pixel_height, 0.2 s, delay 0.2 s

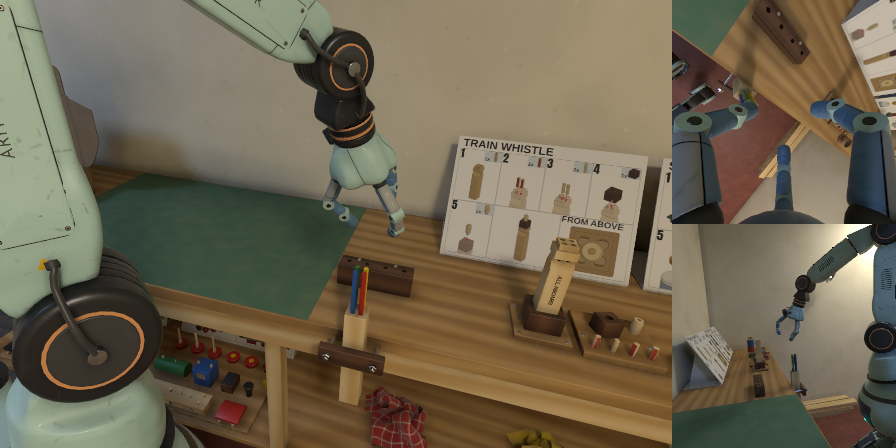R 77 279 564, 32 91 26, 95 -30 -10, 66, tips 0 -41 143, 36 21 143, -36 21 143. Camera 525, 2 46 89, 100 -4 0

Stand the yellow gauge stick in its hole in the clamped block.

R388189287517500478500t500500500i500500499m499500500
